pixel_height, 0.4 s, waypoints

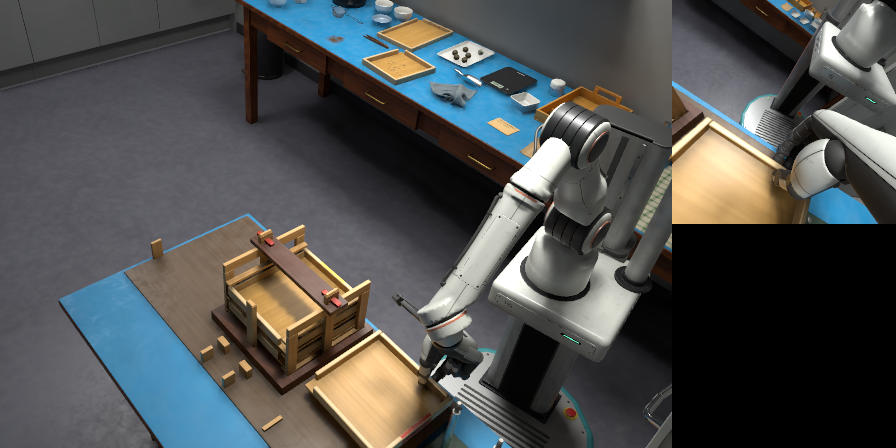R 297 1189 885, -23 97 -12, 72 25 65, 6, tips 22 52 176, 34 79 178, 9 79 177, -14 58 82, -29 54 77. Base. Camera 1255, 5 65 76, 100 -7 0

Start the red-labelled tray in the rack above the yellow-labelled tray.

R458321193500491502494t504537484i496482492m499484491r500500499l501501500 B500500500
